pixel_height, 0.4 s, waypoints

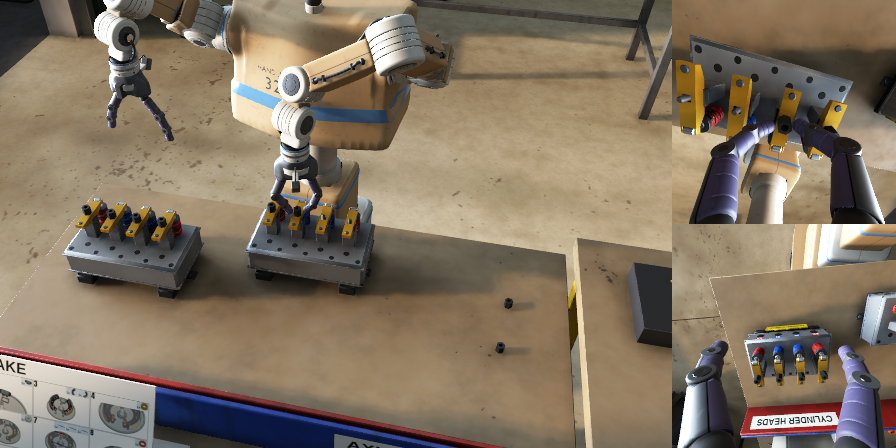R -434 844 1214, 0 100 0, 94 0 -34, 126, tips 0 -74 146, 0 74 147. L -79 963 1082, 0 100 0, -100 0 -8, 21, tips 0 18 146, 0 -19 146. Base. Camera 1142, 0 68 73, 100 -1 0

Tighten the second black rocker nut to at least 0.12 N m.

R139128298500500500500t500500500i500500500 L297207179500396500503t500501500i500500500 B500500500
